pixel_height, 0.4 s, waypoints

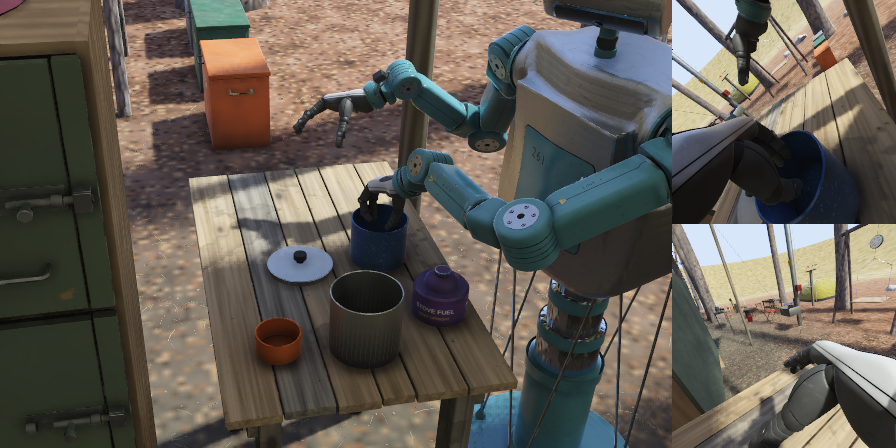R -19 783 1638, -50 62 -61, -77 0 63, 96, tips 15 -12 123, 21 106 124, 4 106 125. L 116 899 1472, -9 99 9, 69 12 -71, 31, tips 15 -24 124, 21 -69 125, 4 -69 125. Base. Camera 992, 1 53 85, 100 -2 0

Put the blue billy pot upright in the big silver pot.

R318134209i500500500 L379236053500500500500t500500500i500500500m500500500
